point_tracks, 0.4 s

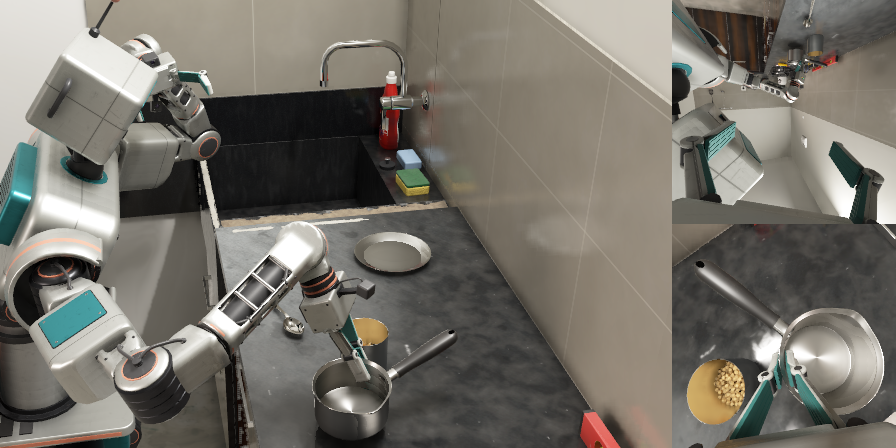R 46 260 1733, 39 84 36, -25 48 -84, 7. L -337 -253 2032, 42 51 -75, 89 -39 24, 144. Camera 2001, 1 -87 -49
0: (334.4, 314.4, 1.689)
1: (362.7, 364.2, 1.744)
2: (359.2, 373.5, 1.721)
10: (157.9, 79.4, 2.122)
11: (210.3, 88.6, 2.052)
12: (137.5, 116.6, 2.013)

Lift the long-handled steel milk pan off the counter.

0: (351.7, 308.5, 1.699)
1: (378.1, 354.8, 1.762)
2: (379.1, 361.5, 1.745)
10: (157.9, 79.5, 2.122)
11: (210.3, 88.7, 2.052)
12: (137.5, 116.6, 2.013)
